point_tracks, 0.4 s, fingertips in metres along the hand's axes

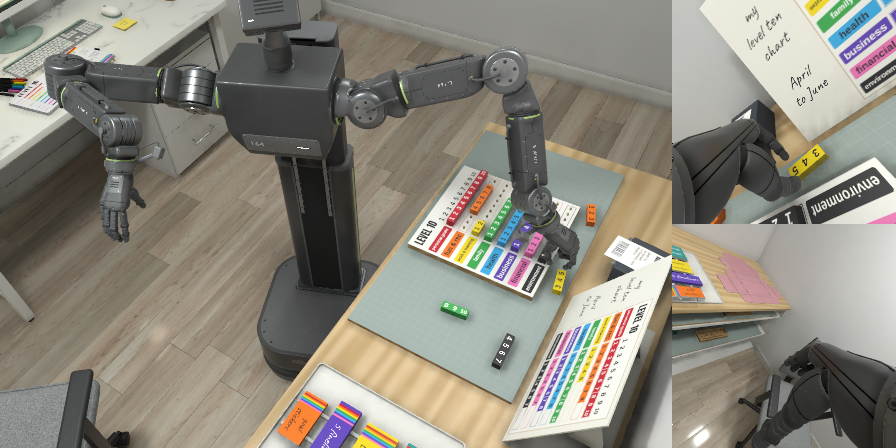R -447 -6 1359, 7 66 75, -21 74 -64, 81, tips 13 -10 103, 18 89 104, 3 90 105, -11 90 102, -24 88 86. L 532 95 1478, 6 66 75, -90 -28 32, 13, tips 13 -22 104, 13 -58 105, 5 -37 62, -8 -34 55, -18 -33 49. Base. Camera 2099, -8 -66 -75
0: (113.7, 181.4, 1.269)
1: (141.7, 203.6, 1.391)
2: (122.5, 237.4, 1.327)
3 thumb: (0.013, -0.010, 0.103)
4 index: (0.018, 0.089, 0.104)
5 middle: (0.003, 0.090, 0.105)
6 ring: (-0.011, 0.090, 0.102)
7 little: (-0.024, 0.088, 0.086)
10: (567.8, 230.1, 1.388)
11: (549.9, 260.6, 1.483)
12: (563.9, 264.7, 1.473)
13 thumb: (0.013, -0.022, 0.104)
14 index: (0.013, -0.058, 0.105)
15 middle: (0.005, -0.037, 0.062)
16 ring: (-0.008, -0.034, 0.055)
17 little: (-0.018, -0.033, 0.049)
base: (0.000, 0.000, 0.000)

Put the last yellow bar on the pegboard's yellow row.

0: (113.7, 181.1, 1.269)
1: (141.6, 203.3, 1.391)
2: (122.5, 237.0, 1.327)
10: (574.3, 235.1, 1.378)
11: (556.5, 265.9, 1.473)
12: (570.8, 269.9, 1.462)
17 little: (-0.018, -0.033, 0.050)
